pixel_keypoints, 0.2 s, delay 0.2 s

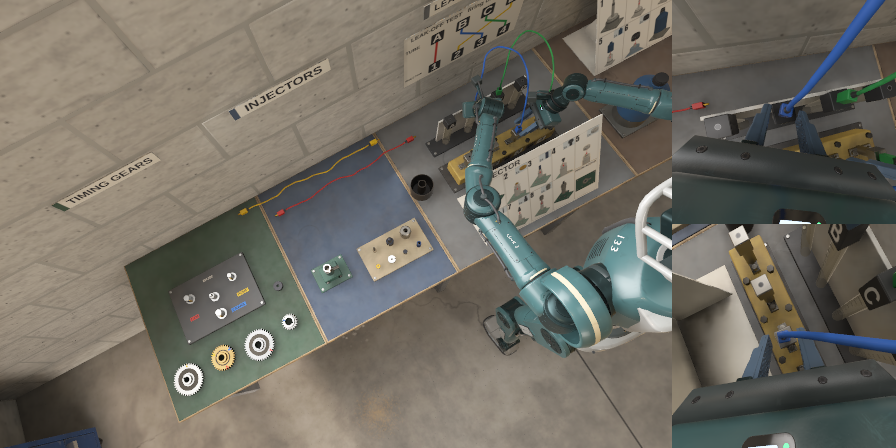R 601 -315 1465, -37 36 86, -24 -93 28, 36. L 451 -381 1466, 9 -30 95, 99 -9 -12, 36. Base. Camera 1535, -14 -28 -95

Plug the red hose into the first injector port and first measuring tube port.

R719314484 L647327477 B500500500
